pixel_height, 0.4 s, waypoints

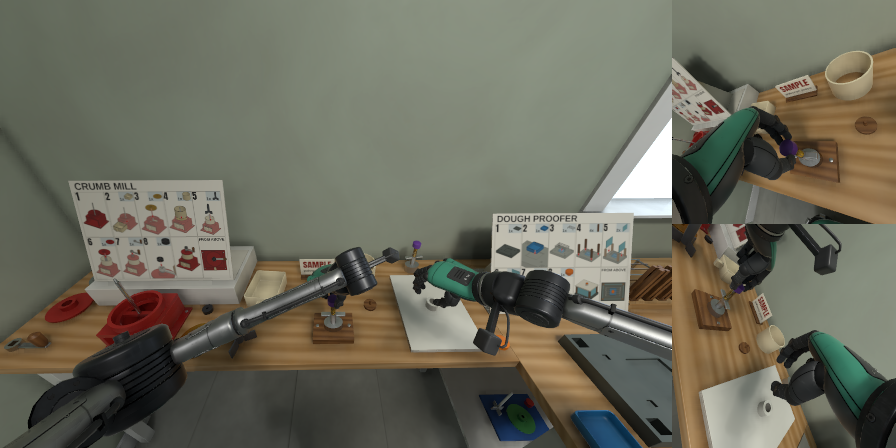R 219 424 352, 0 93 38, -68 -28 68, 29, tips 15 25 124, 24 69 125, 7 69 126, -9 40 66, -21 39 59. L -7 462 370, 1 100 1, 52 0 -86, 22, tips 15 -29 124, 24 -67 125, 6 -67 125, -10 -41 64, -21 -39 58. Base. Camera 596, 0 54 84, 100 0 0

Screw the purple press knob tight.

R428294172500500500501t500499500i500499500m500501500r500500499l500501500 L332298132500535500484t501493498i500505499m500504499r500500497l501500497
